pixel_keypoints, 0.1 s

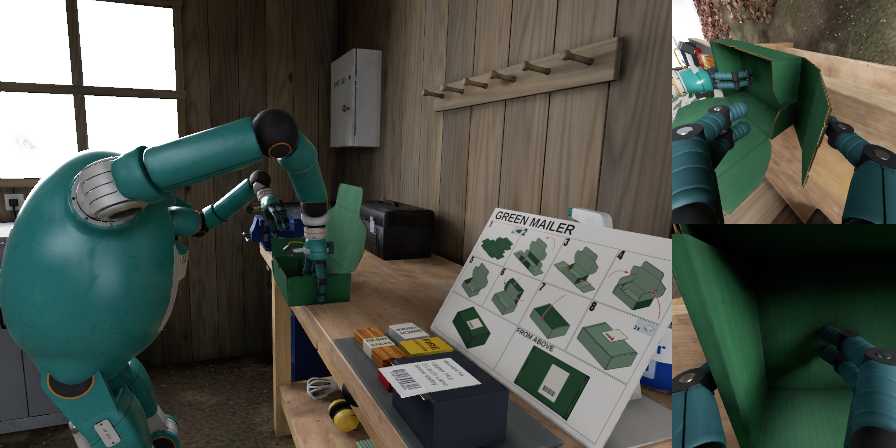R -51 180 1128, 1 99 15, -30 -14 94, 72, tips 0 -45 146, 12 44 146, -12 45 147. L -173 34 1373, 37 79 -49, -22 59 78, 74, tips 0 47 146, 12 -44 147, -12 -44 146. Base. Camera 375, 1 -99 -16

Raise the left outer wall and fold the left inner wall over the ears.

R479540504484615497476599504t500500500i500509501m500504500 L436462479445517476449494480t500497500i500500500m500500500 B500500500
